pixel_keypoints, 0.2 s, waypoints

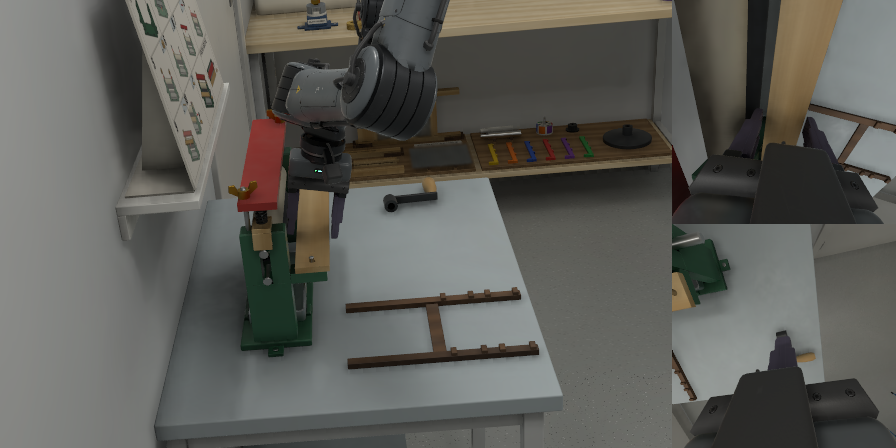R 59 -200 1961, -11 89 44, -1 -45 90, 0. L -36 4 1659, -11 89 44, 99 10 6, 59. Base. Camera 1648, -9 -89 -45

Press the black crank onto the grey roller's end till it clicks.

R557268506544364499543352511 L488385494506493494456486494 B500500500
